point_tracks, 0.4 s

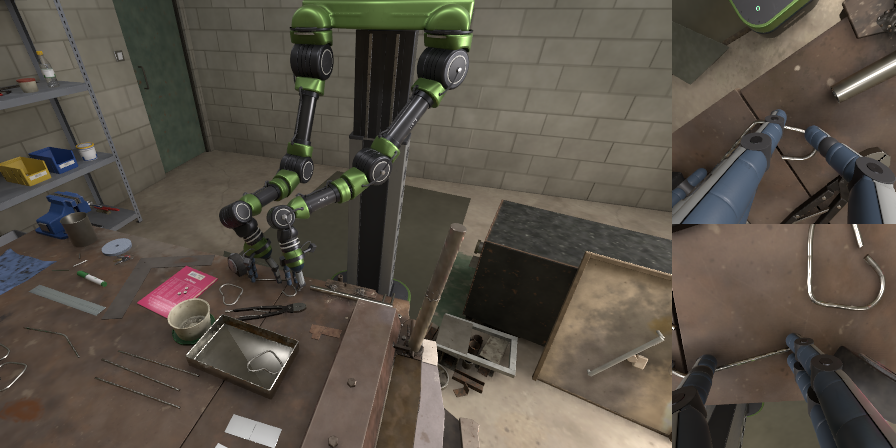R -264 172 1125, -14 83 54, -98 -20 6, 69, tips 0 -76 145, 12 11 156, -12 10 156. L -139 187 1100, -6 74 67, 55 58 -60, 20, tips 0 29 146, 12 -6 155, -12 -10 156. Camera 1628, 0 -84 -55
0: (256.9, 245.7, 1.060)
1: (269.3, 276.9, 1.122)
2: (243.8, 271.4, 1.127)
3: (0.000, -0.076, 0.145)
4: (0.012, 0.011, 0.156)
5: (-0.012, 0.010, 0.156)
10: (291.9, 255.3, 1.019)
11: (295.8, 284.1, 1.088)
12: (289.9, 275.8, 1.112)
13: (0.000, 0.029, 0.146)
14: (0.012, -0.006, 0.155)
15: (-0.012, -0.010, 0.156)

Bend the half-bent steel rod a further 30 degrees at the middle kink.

0: (256.1, 245.5, 1.061)
1: (268.5, 276.6, 1.123)
2: (242.8, 271.5, 1.126)
3: (0.000, -0.075, 0.145)
4: (0.012, 0.011, 0.155)
5: (-0.012, 0.011, 0.156)
10: (291.5, 253.6, 1.027)
11: (295.4, 282.2, 1.096)
12: (288.8, 274.4, 1.118)
14: (0.012, -0.012, 0.156)
